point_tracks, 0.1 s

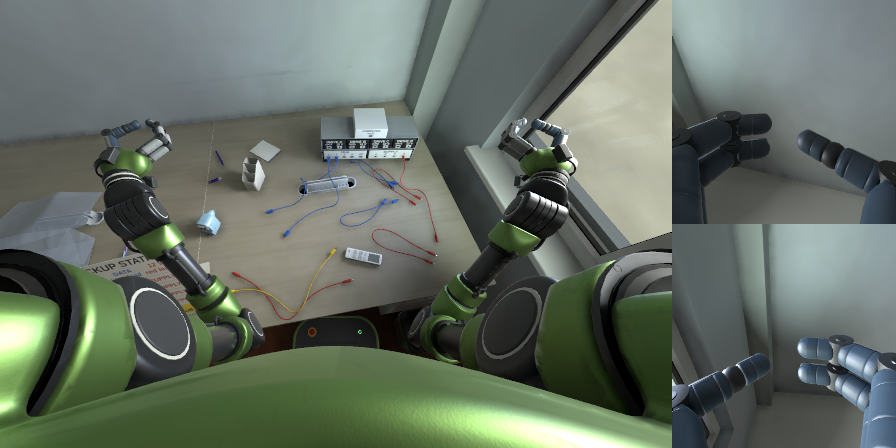R 436 -235 516, -10 -93 35, -99 13 5, 21, tips 0 -20 130, 12 19 131, -12 18 130. L -434 -231 512, 9 -93 35, -99 -12 -6, 20, tips 0 19 129, 12 -18 131, -12 -18 131. Base. Head 0 62. Camera 1655, 0 -47 -88
0: (546.8, 164.9, 0.474)
1: (533.7, 119.7, 0.515)
2: (515.2, 122.4, 0.517)
3: (0.000, -0.020, 0.130)
4: (0.012, 0.019, 0.131)
5: (-0.012, 0.018, 0.130)
10: (122.9, 166.3, 0.470)
11: (136.2, 120.8, 0.511)
12: (154.3, 123.3, 0.514)
13: (0.000, 0.019, 0.129)
14: (0.012, -0.018, 0.131)
15: (-0.012, -0.018, 0.131)
base: (0.000, 0.000, 0.000)
head: (-0.001, 1.081)

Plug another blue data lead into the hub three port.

0: (547.1, 165.1, 0.474)
1: (533.9, 119.8, 0.514)
2: (515.5, 122.5, 0.516)
3: (0.000, -0.019, 0.130)
4: (0.012, 0.019, 0.130)
5: (-0.012, 0.019, 0.131)
10: (122.9, 166.3, 0.470)
11: (136.1, 120.8, 0.511)
12: (154.3, 123.4, 0.513)
14: (0.012, -0.017, 0.131)
15: (-0.012, -0.019, 0.131)
base: (0.006, 0.004, -0.082)
head: (-0.002, 1.081)
